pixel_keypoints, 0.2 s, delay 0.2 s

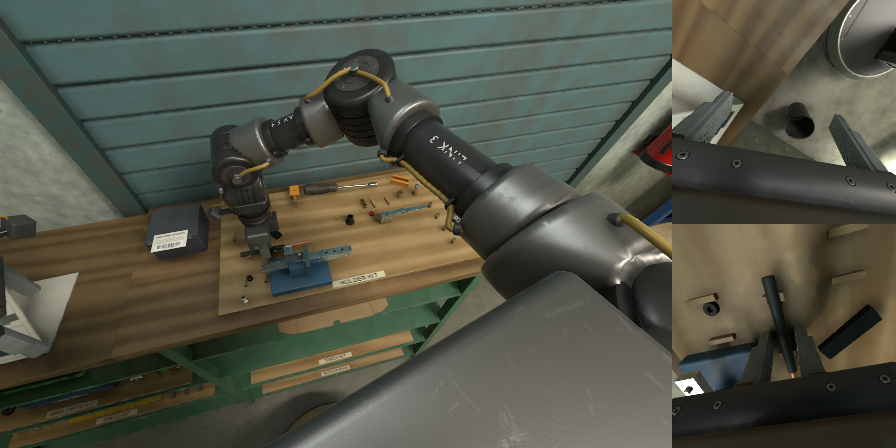R -177 62 689, -1 64 77, -24 -74 62, 25. L -460 139 414, 0 64 77, 64 58 -50, 110. Base. Head -27 50. Camera 597, 0 -64 -76

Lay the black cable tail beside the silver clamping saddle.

R419488500430540512429531489 L124577500 B500500500
